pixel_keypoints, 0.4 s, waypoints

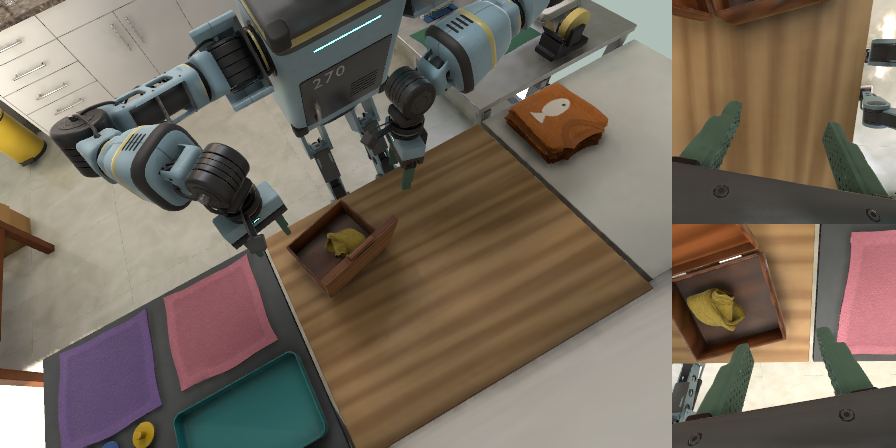R -125 30 675, 21 47 86, -76 62 -16, 56. L 147 -120 803, 6 57 82, -24 -79 57, 72. Base. Camera 817, -19 -46 -87

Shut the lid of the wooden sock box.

R443467421481495440445543431 L610320465604358471609404481 B500500500
